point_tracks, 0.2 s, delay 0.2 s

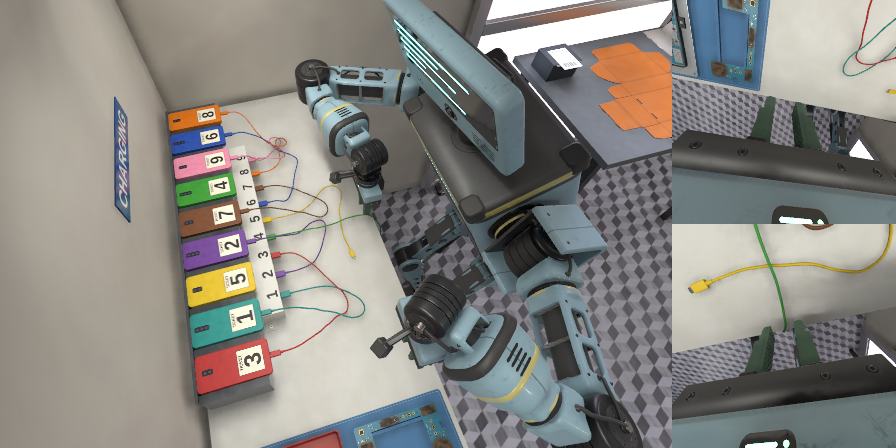R 82 -53 1139, 0 53 85, -28 -81 51, 27. L 144 233 756, -1 54 84, -27 -81 52, 23. Base. Camera 1857, 0 -53 -85
0: (366.1, 178.3, 1.038)
1: (366.0, 211.1, 1.127)
2: (360.9, 198.3, 1.151)
10: (422.3, 324.5, 0.655)
11: (406.3, 334.3, 0.767)
12: (414.6, 356.4, 0.744)
base: (0.000, 0.000, 0.000)

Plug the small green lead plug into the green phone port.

0: (367.4, 185.1, 1.064)
1: (367.2, 216.6, 1.154)
2: (362.2, 203.9, 1.178)
10: (422.3, 324.4, 0.655)
11: (406.2, 334.2, 0.767)
12: (414.5, 356.3, 0.744)
